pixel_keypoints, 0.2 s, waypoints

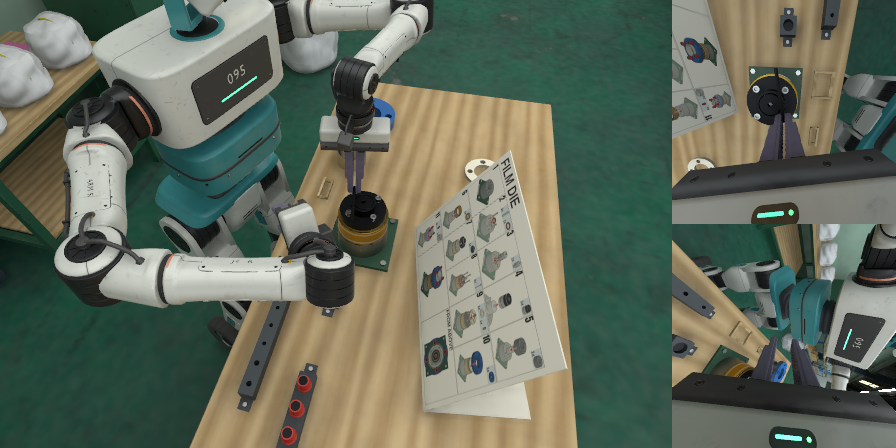R -97 -11 759, -35 -31 89, -24 -89 -40, 26. L 40 -83 903, 3 61 79, -100 -4 7, 5. Base. Camera 824, -3 -61 -79

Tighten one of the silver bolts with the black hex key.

R464524500 L518376498513439499521441498 B500500500
